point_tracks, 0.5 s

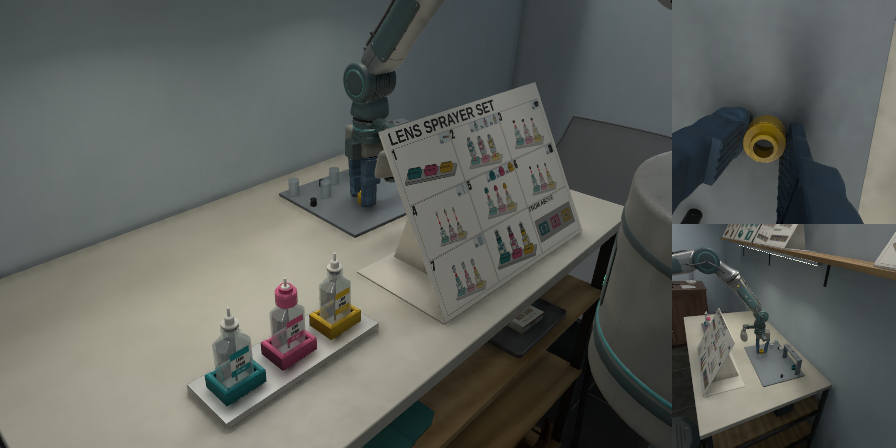R 65 -51 1154, 1 88 48, 44 42 -79, 28. Base. Camera 532, -1 -88 -48
0: (367.4, 143.8, 1.097)
1: (360.9, 194.0, 1.173)
2: (372.0, 202.8, 1.135)
base: (0.000, 0.000, 0.000)

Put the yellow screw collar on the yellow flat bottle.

0: (347.8, 108.7, 0.980)
1: (347.3, 166.1, 1.058)
2: (363.9, 170.1, 1.036)
